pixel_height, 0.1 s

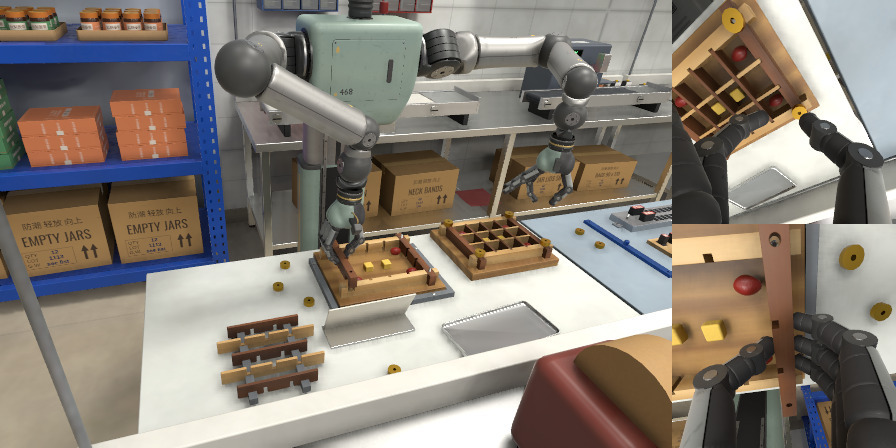R 37 624 929, -9 100 -4, -94 -10 -31, 13, tips 0 -16 144, 23 15 146, 0 15 146, -23 14 146. L 598 542 1114, 0 100 0, 94 0 -35, 28, tips 0 24 145, 23 -101 131, 0 -22 147, -23 -103 129. Base. Camera 713, 2 50 86, 100 -4 0

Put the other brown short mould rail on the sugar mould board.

R338253086500500499487t500518492i500490496m500490496r500490496 L543197171500500500499t500500500i500497497m500501500r500499500 B500500500
